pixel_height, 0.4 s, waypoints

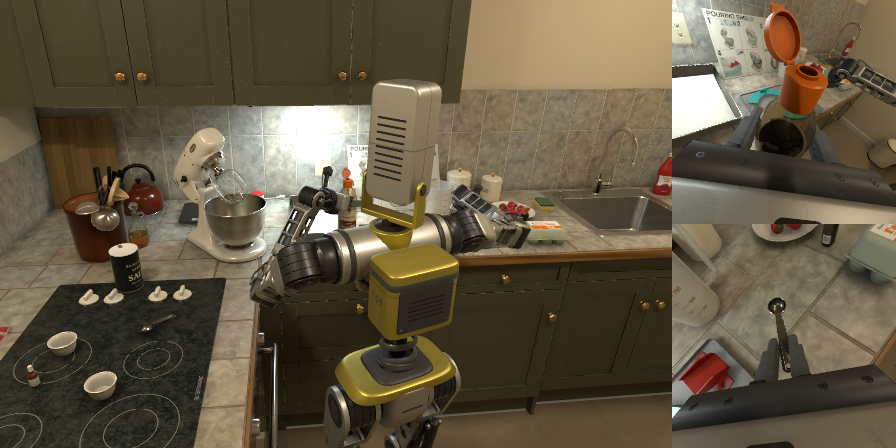R 532 764 1685, 38 74 55, 82 0 -57, 15. L 54 578 1429, 57 34 75, 80 0 -61, 59. Base. Camera 842, 0 42 91, 100 -1 0

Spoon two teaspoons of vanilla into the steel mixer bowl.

R436214131500447500485 L350200265500500500490 B500500500
